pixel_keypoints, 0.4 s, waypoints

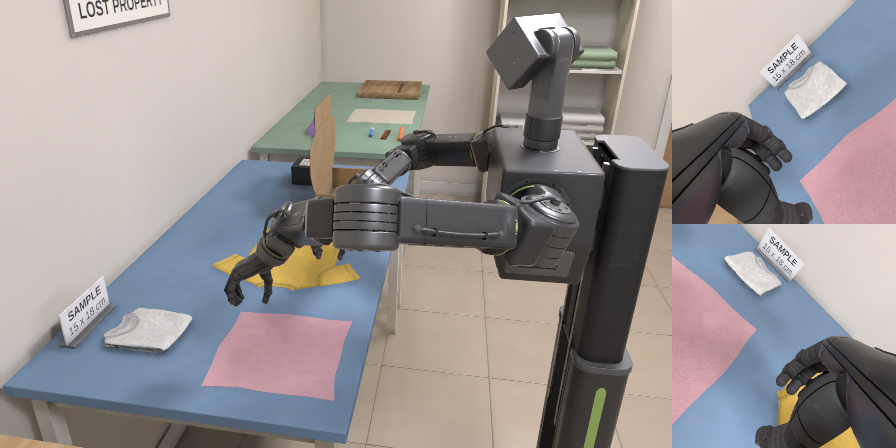R -17 75 1414, 1 91 42, -98 -6 17, 39, tips 12 13 105, 18 65 105, 3 66 105, -10 66 102, -23 67 92. L -170 150 1179, 1 91 42, 98 6 -17, 40, tips 12 -13 104, 18 -65 105, 3 -65 105, -10 -66 102, -23 -68 92. Base. Camera 821, -1 -91 -42

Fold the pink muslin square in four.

R434515484451584484424580485t500499499m500500499r500500500l500500500 L390584509408661509380656510t500500500i500500501m500500500r500500500l500500500 B500500500
